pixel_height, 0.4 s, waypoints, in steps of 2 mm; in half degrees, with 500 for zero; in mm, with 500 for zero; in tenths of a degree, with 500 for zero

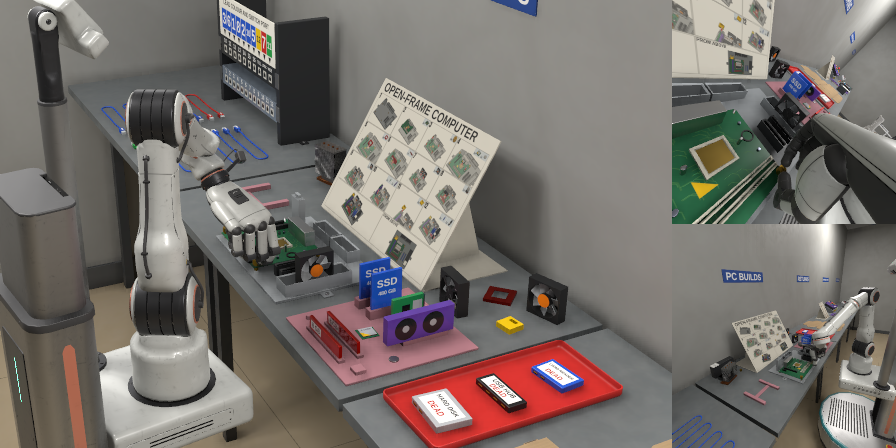R -181 1063 2070, 5 100 -4, 74 -6 -67, 0, tips 21 50 155, 27 80 155, 9 63 99, -14 59 89, -31 58 79. Base. Camera 1888, 0 42 91, 100 0 0

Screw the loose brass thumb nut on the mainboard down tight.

R255264412500500500508t503495499i498506500m500500500r500500500l501500499 B500500500
